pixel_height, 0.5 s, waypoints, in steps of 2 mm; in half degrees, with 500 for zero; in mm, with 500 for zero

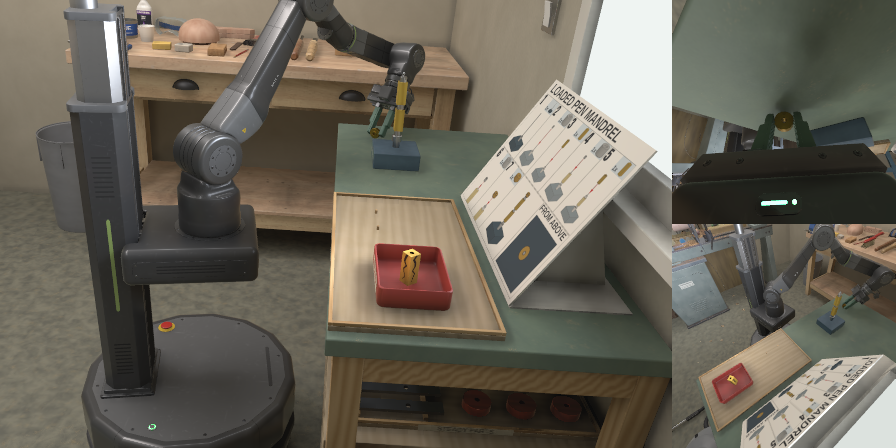R 141 483 1560, -34 79 -50, 83 0 -56, 26. Camera 1346, 3 44 90, 100 -6 0

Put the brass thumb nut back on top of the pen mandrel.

R375126437540500472474
